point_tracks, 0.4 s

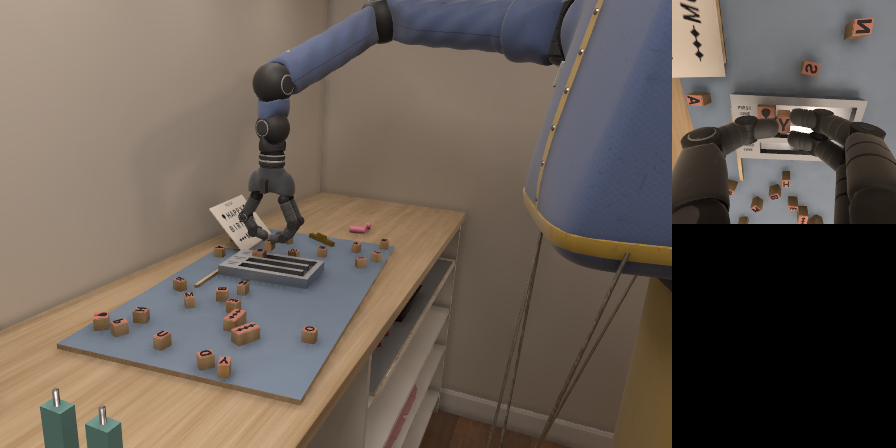R -156 38 1206, -6 96 27, 95 13 -27, 11, tips 0 -18 158, 15 15 160, -15 16 160. Base. Camera 455, 5 -96 -28
0: (270.4, 189.5, 1.174)
1: (263.4, 238.1, 1.210)
2: (275.2, 239.9, 1.202)
3: (0.000, -0.018, 0.158)
4: (0.015, 0.015, 0.160)
5: (-0.015, 0.016, 0.160)
base: (0.000, 0.000, 0.000)

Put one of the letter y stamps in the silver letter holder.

0: (270.4, 190.5, 1.175)
1: (265.5, 239.3, 1.210)
2: (273.3, 240.5, 1.204)
3: (0.000, -0.014, 0.156)
4: (0.015, 0.012, 0.159)
5: (-0.015, 0.012, 0.159)
base: (0.000, 0.000, -0.001)
